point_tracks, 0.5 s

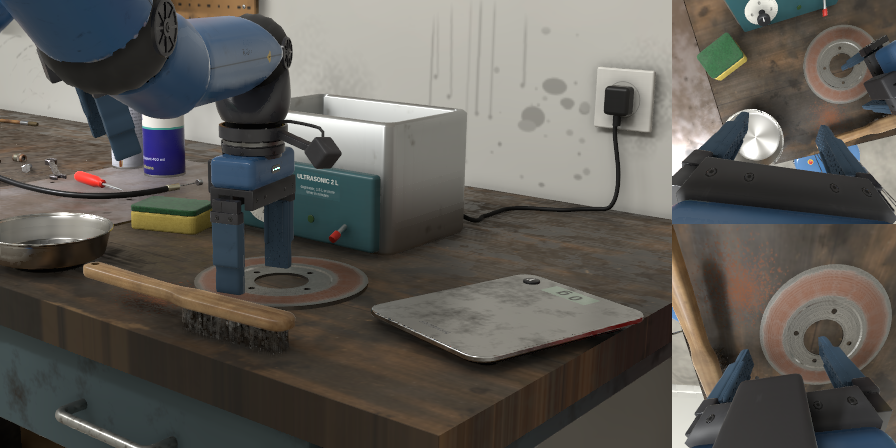R -84 46 1131, -1 97 24, 41 -22 89, 94. L -244 -98 1193, 22 88 42, 42 30 -86, 94. Camera 352, 1 -97 -24
0: (252.8, 153.5, 1.102)
1: (227.0, 281.7, 1.081)
2: (279.1, 253.8, 1.182)
10: (77.0, 29.3, 1.142)
11: (125.7, 146.2, 1.144)
12: (100.3, 121.9, 1.241)

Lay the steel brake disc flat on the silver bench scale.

0: (252.9, 163.0, 1.104)
1: (227.2, 291.2, 1.083)
2: (279.2, 262.5, 1.184)
10: (77.3, 29.9, 1.142)
11: (125.8, 146.9, 1.144)
12: (100.5, 122.6, 1.241)
